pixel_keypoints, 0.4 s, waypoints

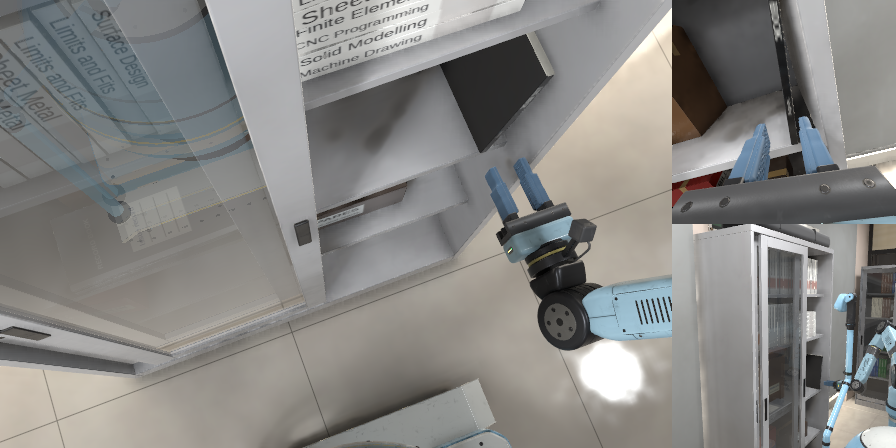R 249 -73 1038, -36 -89 29, 93 -31 20, 36. Camera 1057, 0 -24 -97

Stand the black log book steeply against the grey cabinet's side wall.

R711563476647466486697441488
